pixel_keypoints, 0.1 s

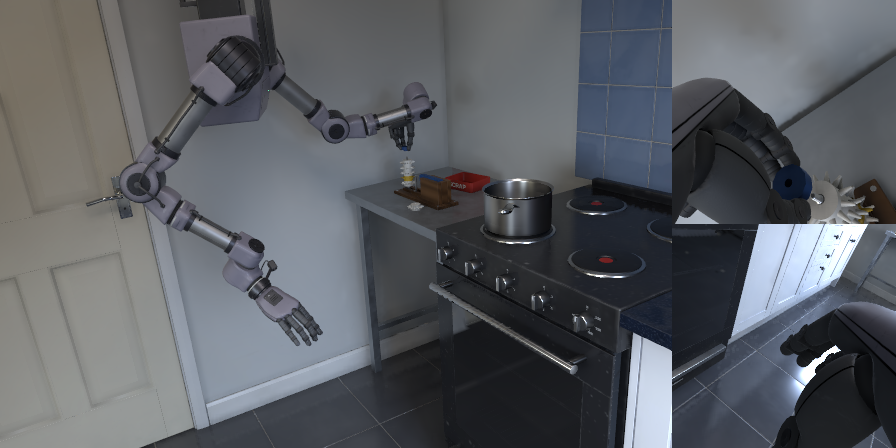R -88 272 1435, 41 82 39, 66 3 -75, 96, tips 15 -12 123, 26 105 124, 5 106 125, -16 106 122, -40 102 103. L 259 -291 2089, 10 94 33, 48 25 -84, 22, tips 15 -25 124, 22 -62 126, 5 -61 125, -12 -43 55, -28 -40 51. Camera 1476, -10 -94 -33

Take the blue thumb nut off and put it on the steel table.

R444602500452650500479662500 L562332501565381504562379498t501490498i499508498m500503499r500500500l500500500
